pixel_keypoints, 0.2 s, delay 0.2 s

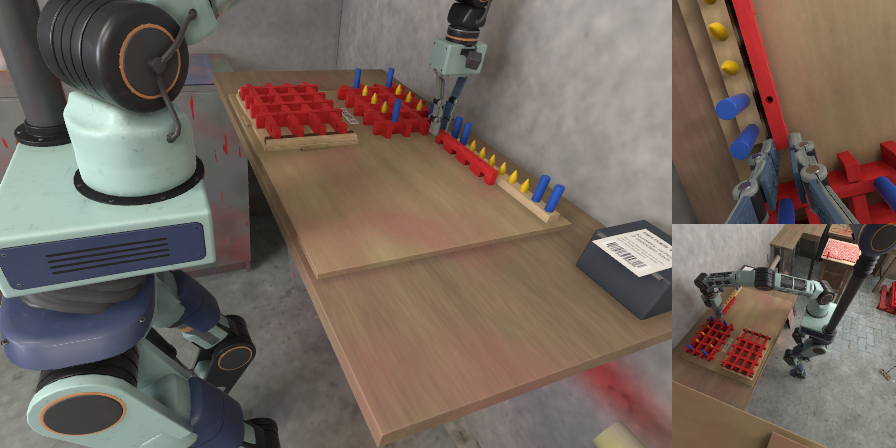R 239 -226 953, -8 81 59, -93 15 -34, 13. Base. Camera 1273, 10 -80 -59

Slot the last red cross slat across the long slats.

R607272492598352490591353495
